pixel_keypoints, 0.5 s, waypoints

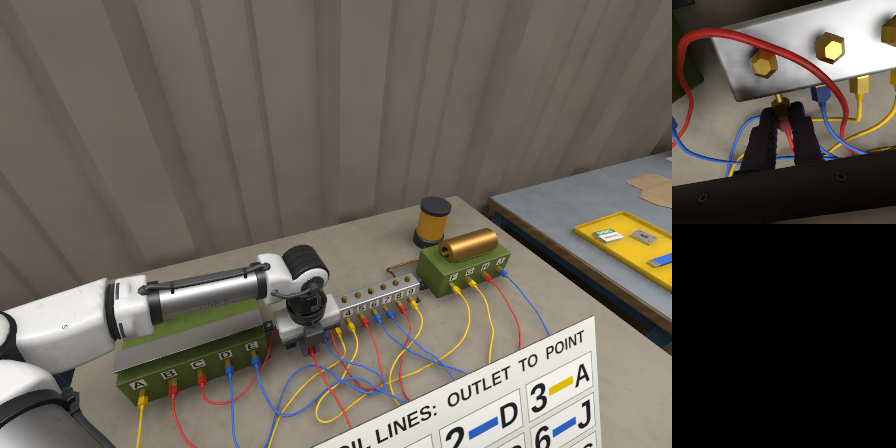R -52 250 618, -1 79 62, 93 -23 30, 15. Base. Camera 628, 0 -79 -61

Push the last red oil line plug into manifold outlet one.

R471626507469682510479677503 B500500500
